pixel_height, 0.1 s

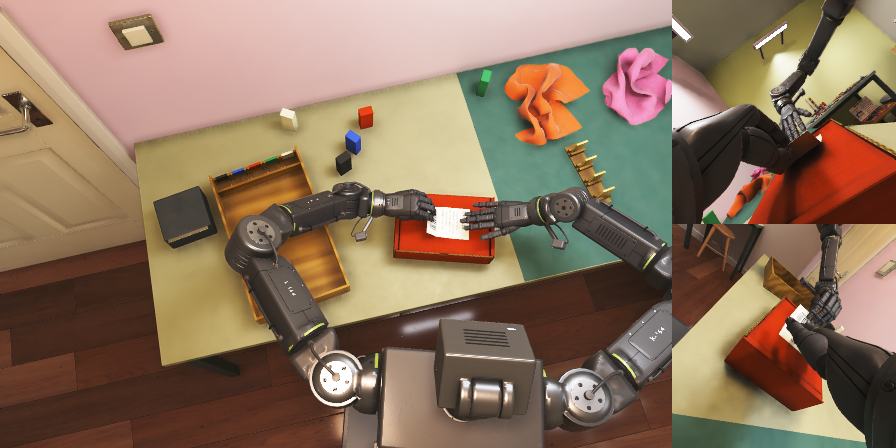R 321 1379 429, -13 99 0, -99 -13 8, 25, tips 47 87 62, 22 121 81, 4 129 86, -14 118 87, -34 103 72. L 157 1349 452, 74 66 -7, -66 75 5, 0, tips 12 -36 104, 16 -44 105, 4 -45 105, -10 -42 102, -24 -42 92. Base. Camera 1448, -4 95 31, 100 5 0

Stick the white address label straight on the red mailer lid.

R492232044500500500499t499501500i500500500r500504495l500500500 L427218091500500500500t502489496i501508497m500503499r500501500l500500500
